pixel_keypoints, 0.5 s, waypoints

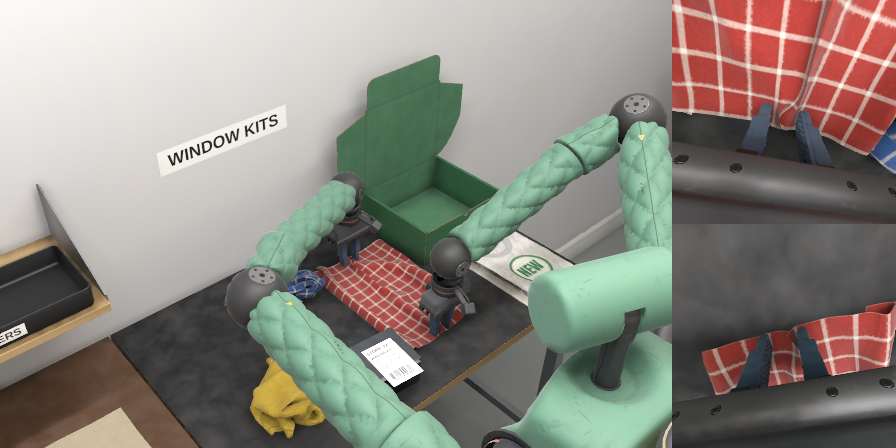R 239 235 1714, -2 78 63, -77 39 -51, 29. L 34 89 1919, 4 82 57, -77 39 -50, 29. Base. Camera 1223, -2 -81 -59

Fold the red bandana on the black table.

R608596501608647499597657503 L510494502507556503517547500 B500500500
